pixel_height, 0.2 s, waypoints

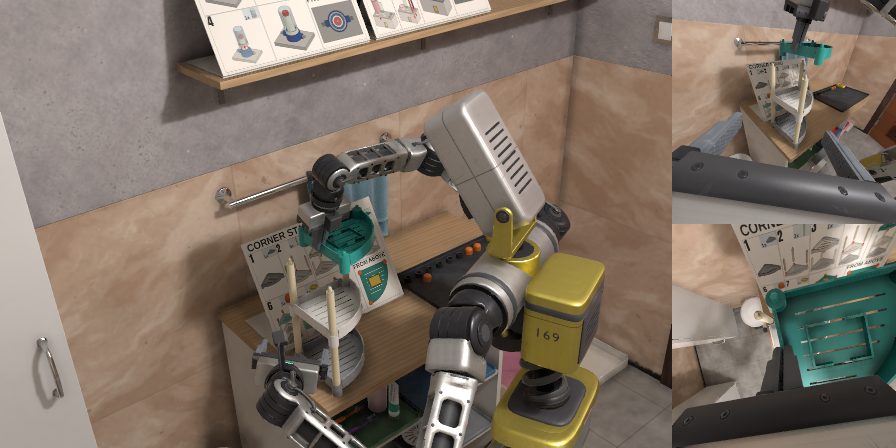R -85 806 1422, -19 95 25, 81 0 59, 2. L -131 877 1124, 5 24 97, 98 17 -10, 110. Base. Camera 1171, -3 47 88, 100 6 0

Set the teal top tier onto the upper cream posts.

R308247362501500500498 L293350293500500500500 B500500500
